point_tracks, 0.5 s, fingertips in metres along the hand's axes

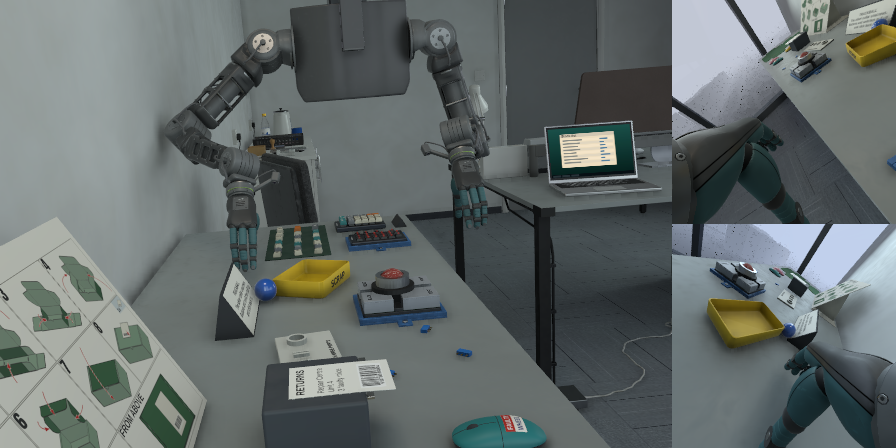R -186 74 1409, 8 97 21, 7 20 -98, 96, tips 15 -12 123, 21 106 124, 4 106 125, -13 107 122. L 306 -14 1509, 8 97 21, -6 -20 98, 96, tips 15 12 123, 21 -106 124, 4 -106 125, -13 -107 122. Base. Camera 391, -8 -97 -21
0: (245.0, 203.3, 1.384)
1: (252.5, 250.1, 1.465)
2: (249.2, 263.5, 1.352)
3 thumb: (0.015, -0.012, 0.123)
4 index: (0.021, 0.106, 0.124)
5 middle: (0.004, 0.106, 0.125)
6 ring: (-0.013, 0.107, 0.122)
10: (462.1, 166.8, 1.484)
11: (457.8, 212.4, 1.566)
12: (470.7, 222.0, 1.453)
13 thumb: (0.015, 0.012, 0.123)
14 index: (0.021, -0.106, 0.124)
15 middle: (0.004, -0.106, 0.125)
16 ring: (-0.013, -0.107, 0.122)
base: (0.000, 0.000, 0.000)

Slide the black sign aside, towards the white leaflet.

0: (245.0, 203.2, 1.383)
1: (252.5, 250.0, 1.464)
2: (249.1, 263.5, 1.351)
10: (462.2, 166.7, 1.483)
11: (457.9, 212.4, 1.565)
12: (470.8, 222.0, 1.452)
base: (0.019, 0.000, -0.002)
